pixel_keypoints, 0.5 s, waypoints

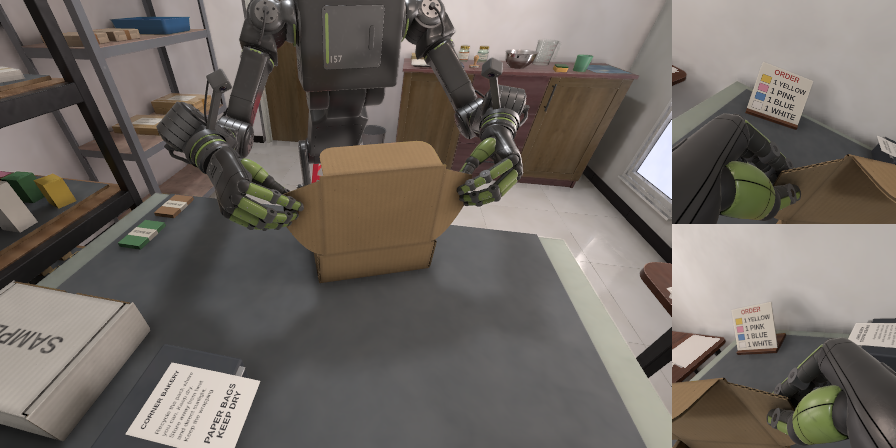R -66 -28 456, 85 41 32, 5 56 -83, 0, tips 15 38 125, 21 53 126, 4 53 126, -13 52 123, -27 53 109. L 212 -60 499, -76 65 3, -41 -52 75, 0, tips 15 -39 125, 21 -52 126, 4 -54 126, -13 -54 122, -27 -52 109. Base. Camera 437, -1 -79 -61

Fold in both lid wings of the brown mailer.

R395397596462459527457469530t505536480i498482490m501490494r501493497l500498499 L655367562613439517623446523t505464480i499516491m501510494r501506497l500502499 B500500500
